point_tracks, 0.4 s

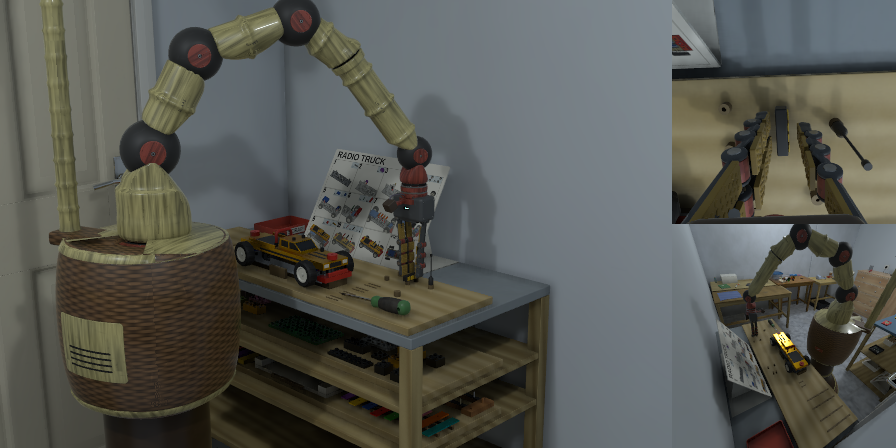R 185 104 2185, 1 97 24, 69 17 -70, 26. Camera 697, -1 -97 -25
0: (412.6, 217.9, 2.156)
1: (404.8, 264.4, 2.201)
2: (419.4, 268.4, 2.169)

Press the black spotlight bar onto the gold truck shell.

0: (412.3, 221.6, 2.157)
1: (404.7, 268.1, 2.203)
2: (419.2, 272.0, 2.170)
